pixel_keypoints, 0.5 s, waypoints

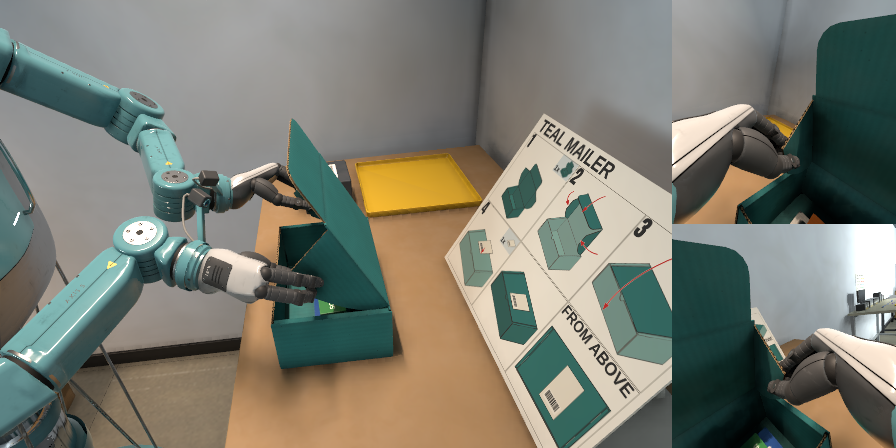R -34 80 592, 85 21 48, 45 19 -88, 0, tips 18 37 124, 21 53 126, 5 47 124. L -50 -39 792, 89 46 6, -33 71 -63, 0, tips 18 -38 125, 21 -55 125, 5 -49 123. Base. Camera 512, -9 -85 -52

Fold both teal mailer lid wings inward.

R382597516468605510474610510t497513495i498488495m500500500 L408437521467484515471472513t496487495i499511496m500501500
